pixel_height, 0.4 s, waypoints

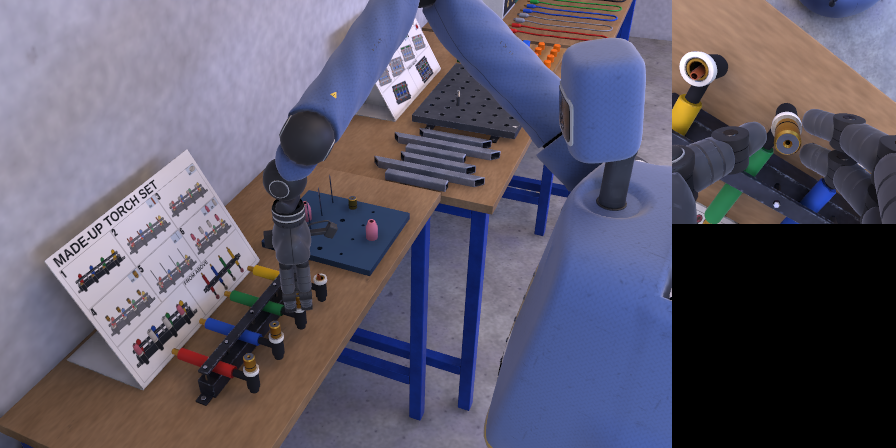R -121 913 1055, 0 100 0, 10 0 -100, 27, tips 0 -26 177, 15 24 178, -15 24 178. Base. Camera 998, -3 58 81, 100 5 0

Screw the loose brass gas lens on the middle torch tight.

R295293085500410500499i500500500
